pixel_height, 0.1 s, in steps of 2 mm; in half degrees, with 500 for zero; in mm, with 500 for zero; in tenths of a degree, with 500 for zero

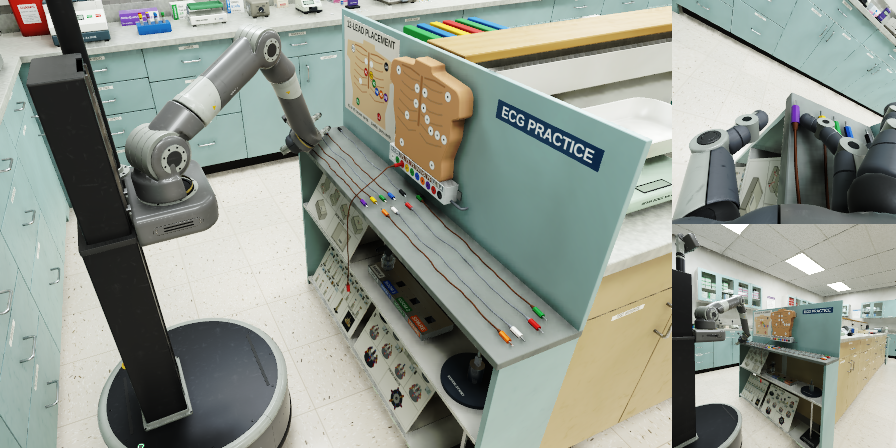R -168 806 1766, -20 46 87, 81 -43 41, 43, tips 0 -34 176, 30 125 156, 0 32 178, -30 125 157. Base. Camera 1580, -1 56 83, 100 2 0

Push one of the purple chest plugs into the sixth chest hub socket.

R297139388500500500499t500500500m500500500r500501499 B500500500
